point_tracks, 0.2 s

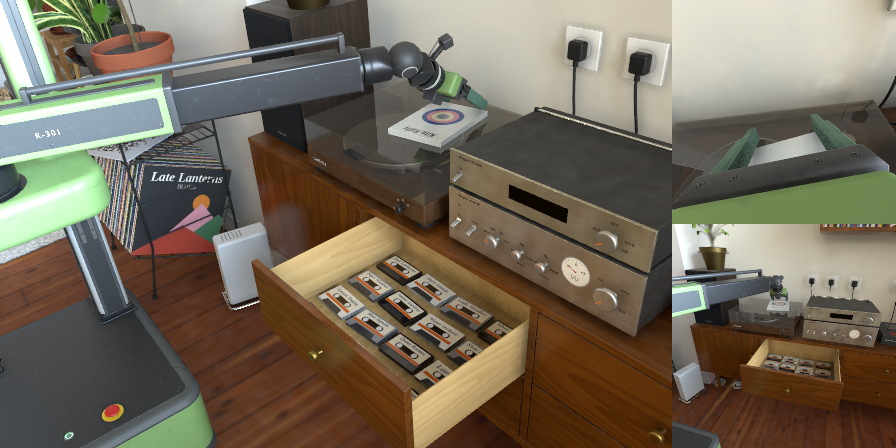R 302 -292 1471, 63 17 76, 69 32 -65, 89. Camera 920, -10 -84 -53
0: (437.4, 81.7, 1.380)
1: (444.5, 94.7, 1.507)
2: (482.7, 103.6, 1.436)

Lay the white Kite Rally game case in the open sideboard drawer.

0: (424.1, 88.8, 1.355)
1: (432.3, 101.4, 1.482)
2: (470.6, 111.0, 1.411)
